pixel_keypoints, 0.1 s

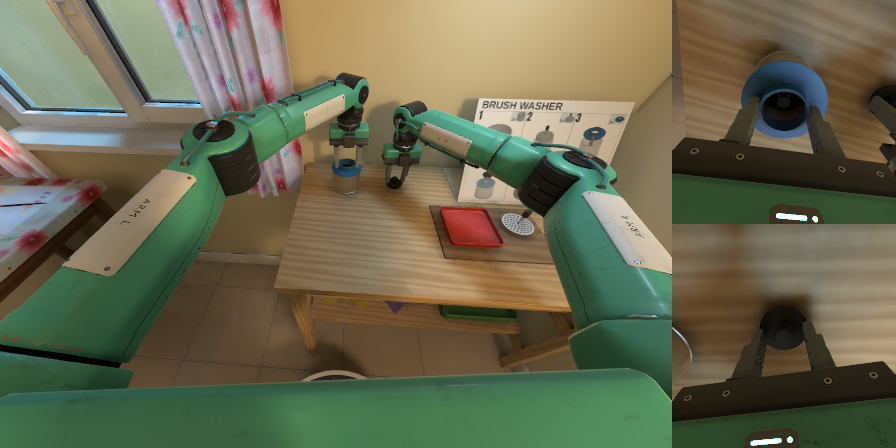R 204 -157 774, 0 66 75, 100 -3 3, 42. L 35 -196 719, -1 66 75, 100 -2 2, 54. Camera 507, 0 -66 -75

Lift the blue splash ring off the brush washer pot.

R565383500549431500566430500 L512353499519408499500408499
